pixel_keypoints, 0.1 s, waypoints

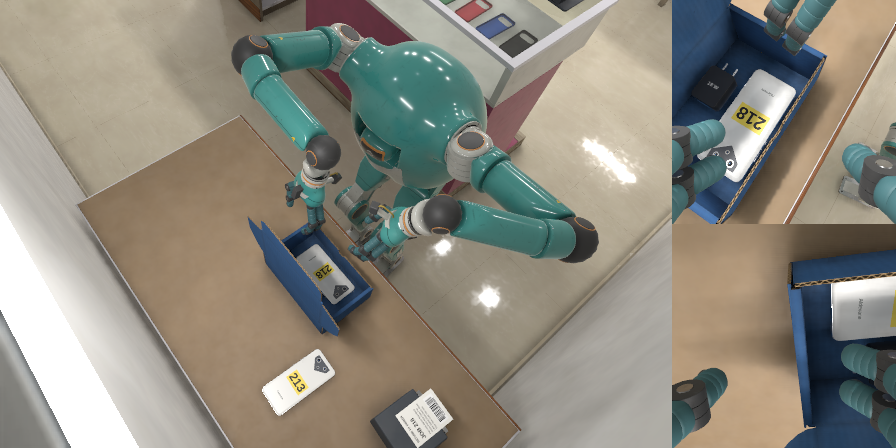R -89 -22 1142, -27 53 80, 57 76 -31, 66, tips 0 -42 145, 12 41 147, -12 41 147. L 63 25 1050, -58 18 80, 37 -81 45, 68, tips 0 43 146, 12 -42 147, -12 -42 147. Base. Camera 1134, 6 -46 -89

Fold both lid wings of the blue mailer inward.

R470439499453467499468502497t500508500i500492500m500493500 L564510494533502493521545497t500492500i500507500m500507500 B500500500
